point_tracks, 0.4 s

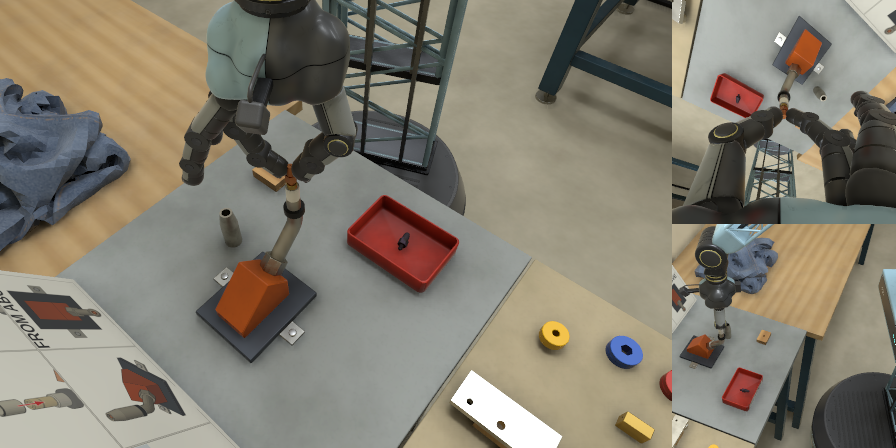R -47 -64 497, -1 59 81, -98 -15 10, 2, tips 0 -14 175, 30 95 176, 0 12 178, -30 95 176. Camera 564, 1 -59 -80
0: (279.5, 60.1, 0.400)
1: (299.6, 162.1, 0.496)
2: (278.4, 159.0, 0.498)
3: (0.000, -0.014, 0.175)
4: (0.030, 0.095, 0.176)
5: (0.000, 0.012, 0.178)
6: (-0.030, 0.095, 0.176)

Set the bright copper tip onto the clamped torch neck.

0: (278.4, 56.6, 0.397)
1: (292.9, 164.7, 0.488)
2: (283.1, 152.8, 0.498)
3: (0.000, 0.005, 0.166)
5: (0.000, -0.018, 0.161)
6: (-0.030, 0.096, 0.176)
